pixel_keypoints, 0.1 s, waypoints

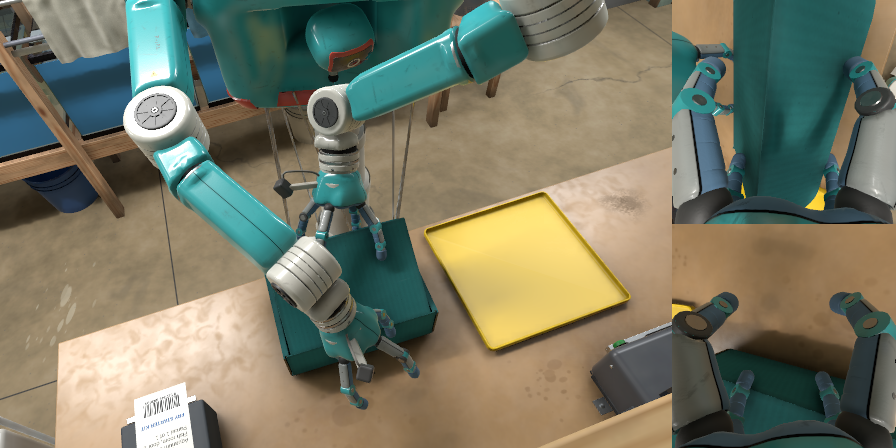R 60 206 678, 46 68 57, -79 3 61, 103, tips 0 -59 123, 58 0 123, 0 58 123, -56 0 124. L 6 35 738, 1 93 37, -90 -15 40, 126, tips 0 70 122, 70 0 123, 0 -70 123, -70 0 123. Base. Camera 753, -7 -59 -80

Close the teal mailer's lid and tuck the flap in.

R503638501579718500505697504t500500500i500500500m500501499r493500499 L507444472465531489548566491t500500500i500500500m500500500r512500503 B500500501
